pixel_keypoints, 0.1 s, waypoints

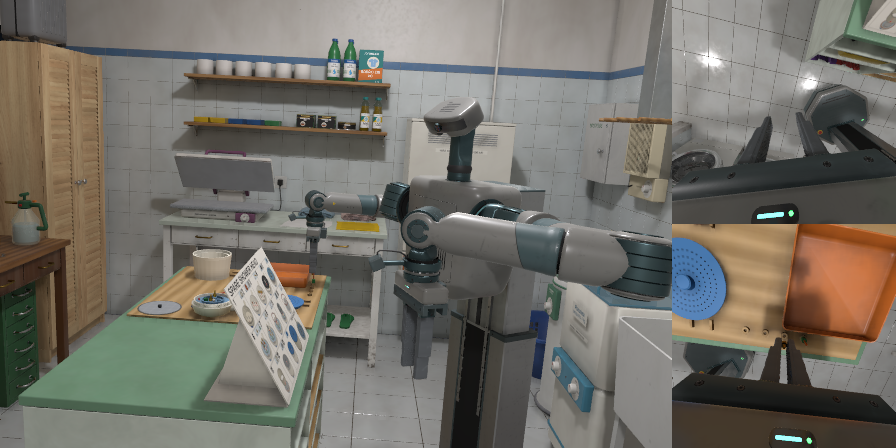R -87 169 2132, -5 98 19, 6 -18 98, 10. L 144 261 1053, -5 98 18, -29 -19 94, 44. Base. Camera 640, 5 -98 -18

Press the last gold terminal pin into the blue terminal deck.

R461511469461560471461558467 L581616499569698500584720500 B500500500
